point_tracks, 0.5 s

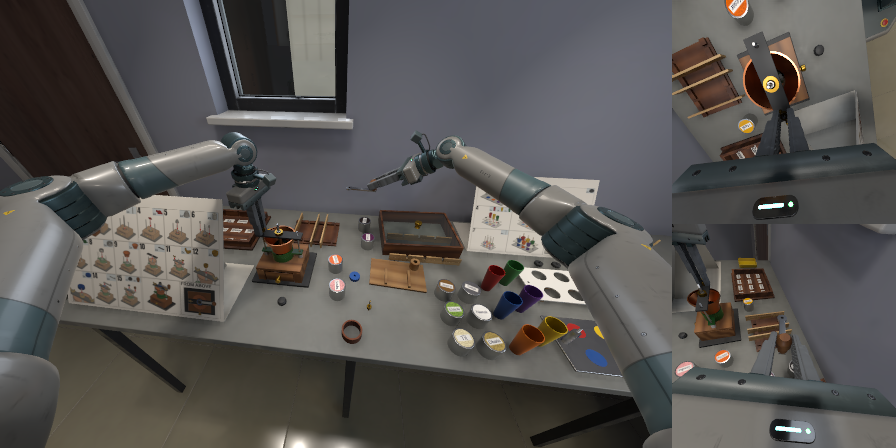R 131 -140 781, -72 21 66, 48 -54 69, 27. L -243 17 720, 0 79 62, -32 58 -74, 13. Base. Camera 641, 0 -79 -62
0: (404.4, 170.3, 0.701)
1: (370.1, 185.8, 0.765)
2: (374.9, 180.2, 0.797)
10: (250.7, 196.1, 0.646)
11: (256.4, 231.4, 0.708)
12: (262.3, 225.2, 0.732)
base: (0.000, 0.000, 0.000)

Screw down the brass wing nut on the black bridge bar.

0: (404.4, 170.3, 0.701)
1: (371.5, 184.1, 0.774)
2: (373.5, 181.7, 0.788)
10: (250.8, 196.1, 0.646)
11: (256.3, 228.1, 0.721)
12: (262.4, 228.4, 0.720)
